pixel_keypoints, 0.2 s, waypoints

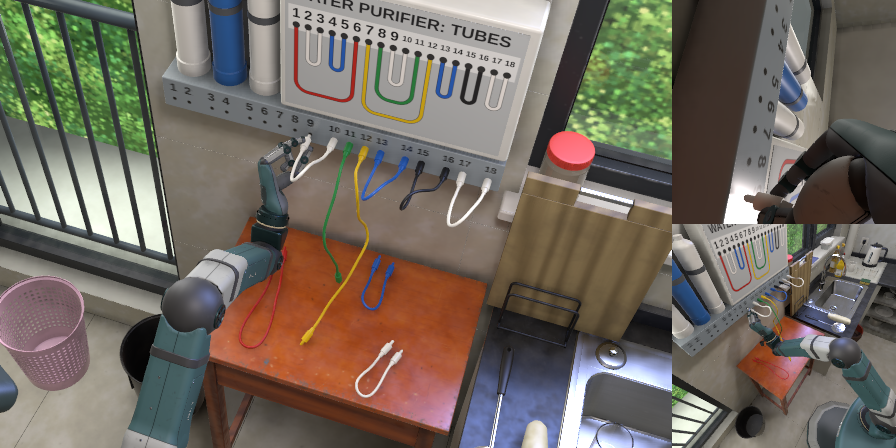R -65 -152 1692, 74 -68 2, -59 -66 -46, 2, tips 16 34 124, 16 57 125, 7 45 63. Base. Camera 1649, 4 -63 -78

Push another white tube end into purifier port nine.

R422442502470384501465376503t501524490i505475488m500500500 B500500500
